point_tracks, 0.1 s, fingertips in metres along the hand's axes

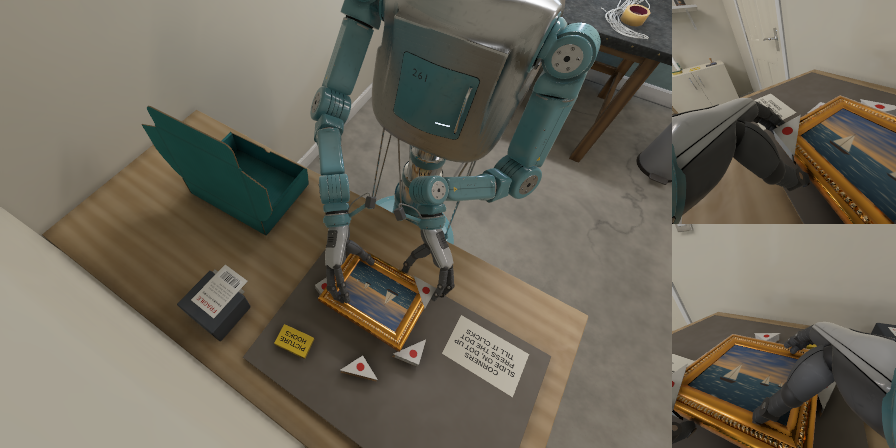R 52 132 892, 53 74 41, -55 67 -50, 96, tips 15 -13 122, 21 106 124, 4 107 125. L 204 140 908, -36 78 51, -68 -59 43, 78, tips 15 -1 124, 21 -95 125, 4 -93 125. Base. Camera 922, -1 -52 -85
0: (329.5, 242.0, 0.844)
1: (369.2, 260.9, 0.921)
2: (343.6, 297.2, 0.864)
3 thumb: (0.015, -0.013, 0.122)
4 index: (0.021, 0.106, 0.124)
5 middle: (0.004, 0.107, 0.125)
10: (444.7, 243.3, 0.847)
11: (404.2, 267.7, 0.929)
12: (435.5, 294.4, 0.887)
13 thumb: (0.015, -0.001, 0.124)
14 index: (0.021, -0.095, 0.125)
15 middle: (0.004, -0.093, 0.125)
base: (0.000, 0.000, 0.000)

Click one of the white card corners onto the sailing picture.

0: (329.5, 243.1, 0.848)
1: (369.0, 261.6, 0.926)
2: (343.4, 297.8, 0.868)
3 thumb: (0.012, -0.011, 0.123)
5 middle: (0.003, 0.107, 0.126)
10: (448.1, 242.7, 0.834)
11: (406.1, 266.7, 0.916)
12: (437.3, 293.9, 0.876)
14 index: (0.022, -0.091, 0.125)
